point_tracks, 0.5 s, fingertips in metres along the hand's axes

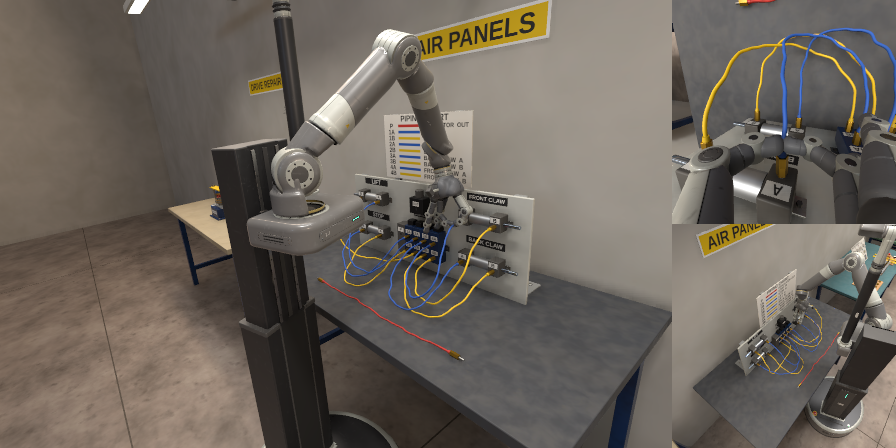R 409 6 1248, 24 97 10, -55 5 83, 0, tips 0 -11 158, 30 104 173, 0 7 160, -30 102 173. Base. Camera 701, -10 -95 -31
0: (446.2, 190.9, 1.236)
1: (456.0, 224.6, 1.240)
2: (451.2, 224.9, 1.256)
3 thumb: (0.000, -0.011, 0.158)
4 index: (0.030, 0.104, 0.173)
5 middle: (0.000, 0.007, 0.160)
6 ring: (-0.030, 0.102, 0.173)
base: (0.000, 0.000, 0.000)

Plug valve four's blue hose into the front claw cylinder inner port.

0: (448.6, 189.6, 1.243)
1: (458.4, 223.2, 1.247)
2: (453.6, 223.5, 1.263)
3 thumb: (0.000, 0.005, 0.147)
4 index: (0.030, 0.102, 0.174)
5 middle: (0.000, -0.019, 0.140)
6 ring: (-0.030, 0.094, 0.176)
